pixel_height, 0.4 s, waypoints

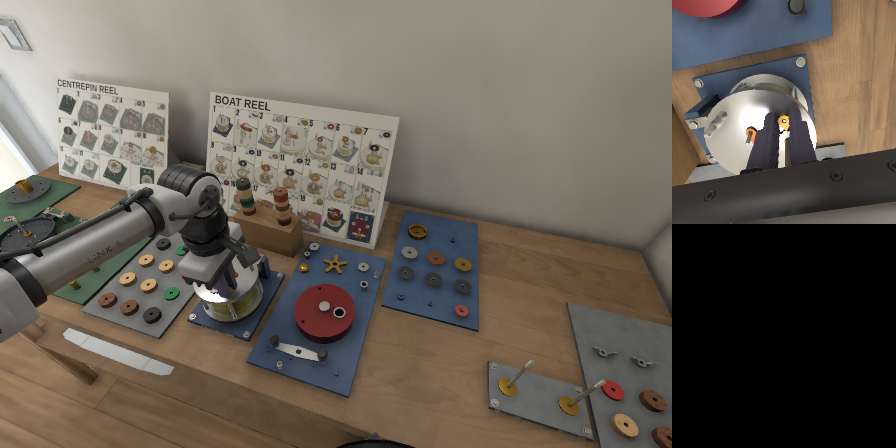R -202 494 358, 0 100 0, -28 0 -96, 12. Base. Head 18 43. Camera 603, 0 68 73, 100 0 0

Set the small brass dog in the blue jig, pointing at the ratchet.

R227287108500500500515 B500500500 E499500
